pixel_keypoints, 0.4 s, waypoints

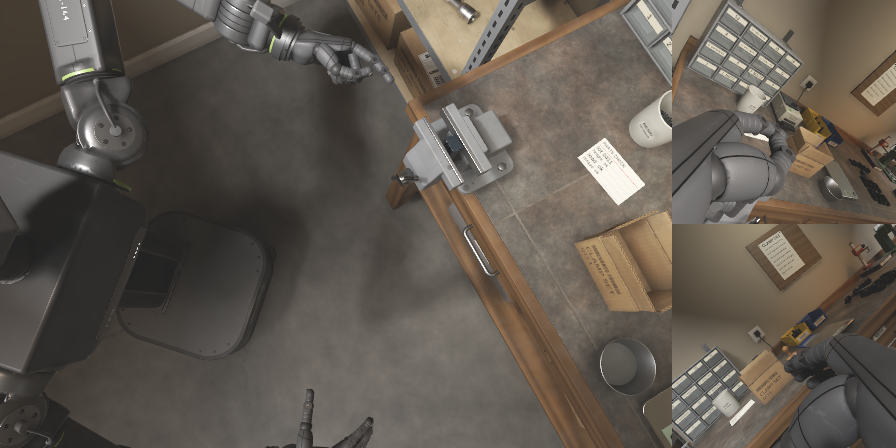R 4 287 714, 42 -87 24, 91 39 -17, 81, tips 13 -10 103, 18 89 104, 3 90 105, -11 90 102, -24 88 86. L 29 -189 677, 44 90 1, -88 43 -19, 0, tips 28 -66 80, 24 -92 102, 4 -33 54, -8 -32 50, -19 -32 46. Camera 936, 0 -18 -98

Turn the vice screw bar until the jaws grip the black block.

R467877500472753500531798500 L507299667506389608518389605t500500500i500500500m500500500r500501500l500500500
